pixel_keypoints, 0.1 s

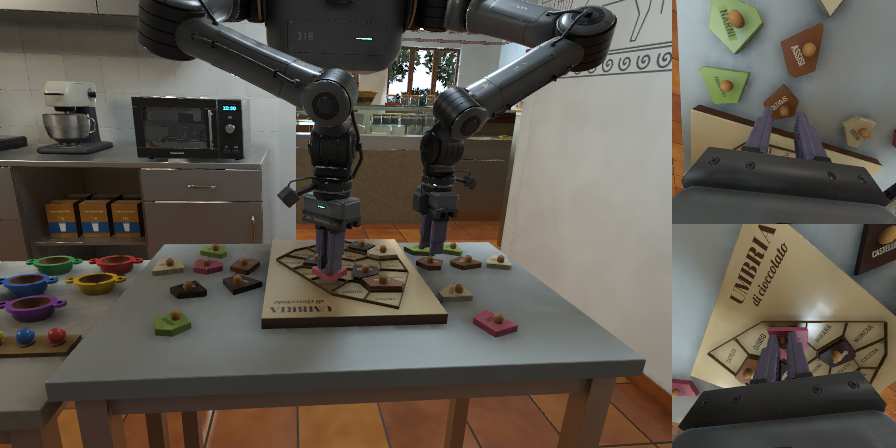R -12 69 743, -3 96 29, -75 -21 63, 14. L 205 45 891, -3 96 29, 27 29 -92, 33. Base. Camera 349, 3 -96 -29

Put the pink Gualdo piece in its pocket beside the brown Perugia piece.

R494460501499560503487554499 L599450501600537500588525500 B500500500
